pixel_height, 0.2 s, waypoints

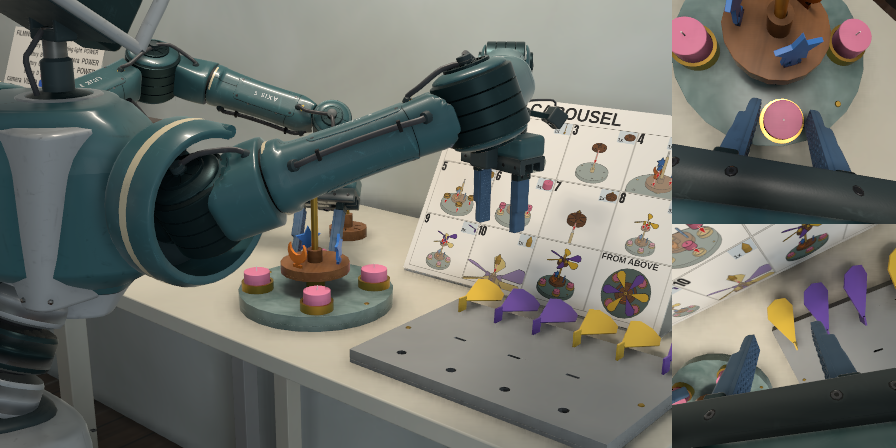R 219 379 1266, 0 100 0, 60 0 -80, 54. L -38 462 1389, -13 82 -56, -97 0 24, 46. Base. Camera 496, 0 29 96, 100 1 0

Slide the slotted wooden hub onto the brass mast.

L314242045500500500501 B500500500
